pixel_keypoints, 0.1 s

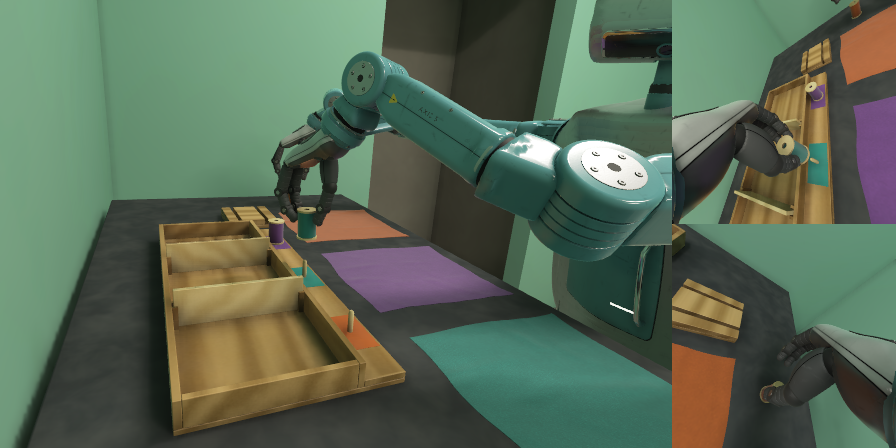R -119 -136 1136, -6 96 27, -99 -9 10, 46, tips 15 17 125, 24 77 126, 7 77 125. L -44 -15 647, -7 96 27, 86 19 -48, 24, tips 15 -29 125, 24 -68 125, 6 -67 125. Base. Camera 1087, 7 -96 -28

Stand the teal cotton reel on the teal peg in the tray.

R458357527470424525444420530t500500500i500500500m500500500 L475367500479487505464481494t501486496i499508498m500506498
